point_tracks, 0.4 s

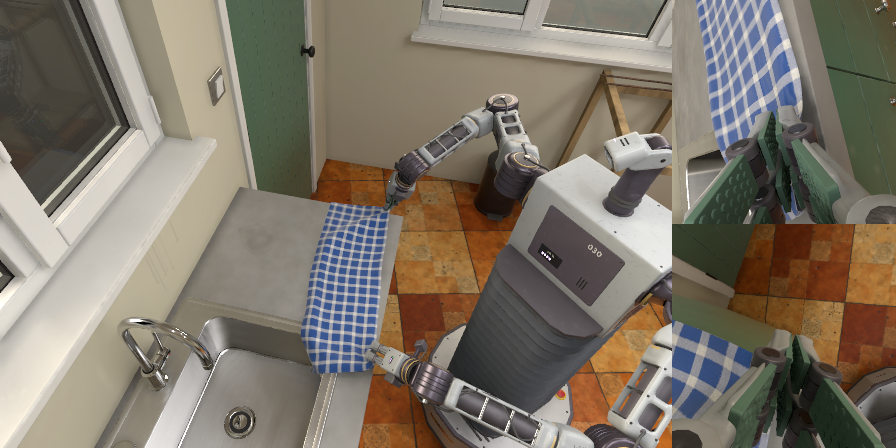R 191 -78 1588, -21 42 88, 95 28 9, 2. L 105 346 1216, -49 -5 87, 72 53 44, 2. Camera 2090, 1 -66 -75
0: (400.6, 183.8, 1.482)
1: (386.1, 199.9, 1.587)
2: (392.0, 201.7, 1.589)
10: (401.8, 365.8, 1.112)
11: (376.9, 352.9, 1.221)
12: (371.2, 349.6, 1.211)

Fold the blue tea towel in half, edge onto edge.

0: (401.4, 184.8, 1.484)
1: (387.2, 200.8, 1.589)
2: (392.6, 202.5, 1.591)
10: (402.2, 366.4, 1.112)
11: (378.0, 353.7, 1.223)
12: (371.7, 350.0, 1.212)
